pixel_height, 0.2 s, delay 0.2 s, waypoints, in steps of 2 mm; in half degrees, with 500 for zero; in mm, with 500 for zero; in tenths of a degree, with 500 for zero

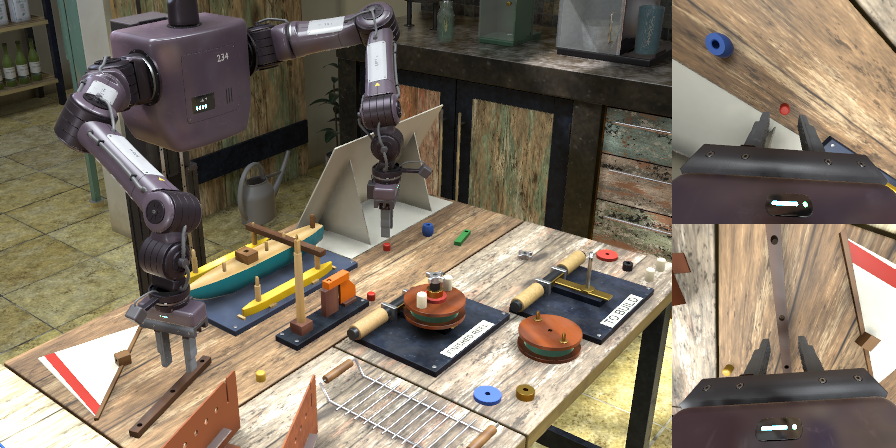R -300 821 1221, 0 100 0, -92 0 39, 40. L 98 820 1756, 0 100 0, -19 0 -98, 40. Base. Camera 1677, -1 42 91, 100 3 0

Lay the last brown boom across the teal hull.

R179366423500498500500
